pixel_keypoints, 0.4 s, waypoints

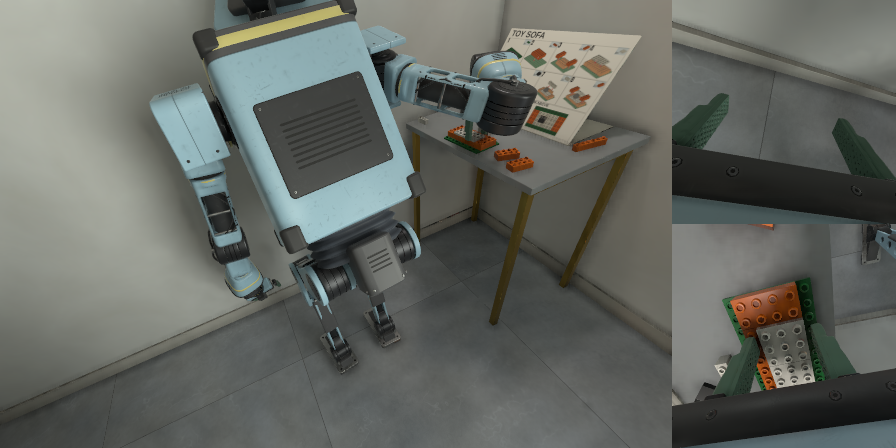R 470 -303 1008, 17 76 63, -90 38 -21, 56. L -308 300 1342, 14 29 95, 86 -51 3, 110. Base. Camera 1251, -18 -76 -63

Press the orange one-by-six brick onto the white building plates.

R644301490648353491629363490 L420595500 B499500500
